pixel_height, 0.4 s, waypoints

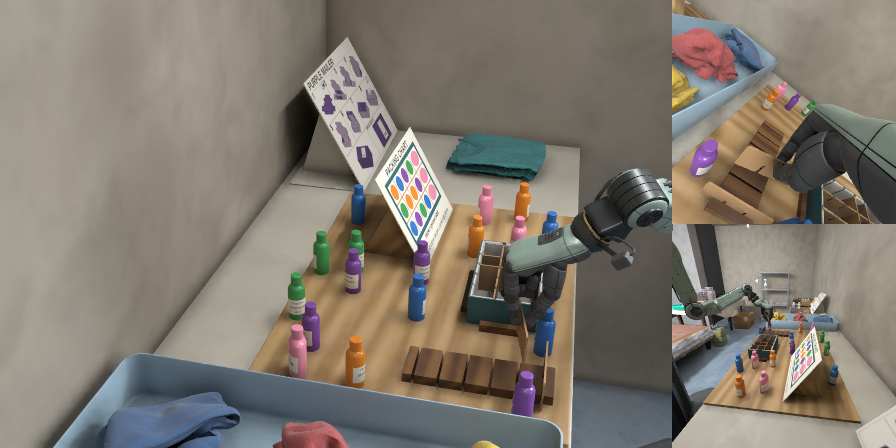R 302 770 1160, -9 100 1, -96 -9 25, 0, tips 19 47 148, 22 64 150, 8 52 79, -13 49 72. Base. Camera 908, 0 46 89, 100 0 0

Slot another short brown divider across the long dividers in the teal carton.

R521282165500454500500t502511496i502488496m500501496r500501497 B500500500
